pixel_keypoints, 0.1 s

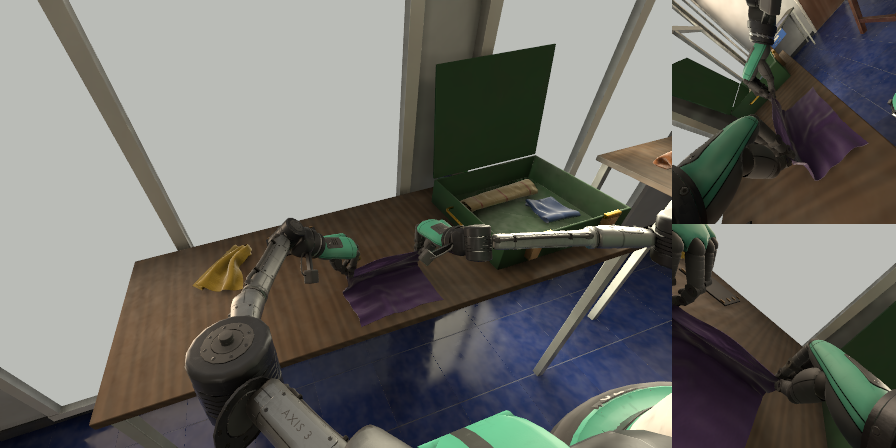R 226 70 843, -3 56 83, -38 -78 51, 0, tips 16 43 124, 22 51 126, 3 47 124, -13 47 121, -28 49 109. L 32 123 809, 18 64 75, -93 36 -9, 0, tips 13 -44 124, 23 -49 125, 3 -51 127, -12 -47 121, -28 -49 109. Base. Camera 700, -8 -77 -63

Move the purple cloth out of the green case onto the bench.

R600507488588548491584539491t503528486i497482492m501494497r500500500l500500500 L505536486509579489516574489t506472486i496517492m502511494r500500500l500500500 B500500500
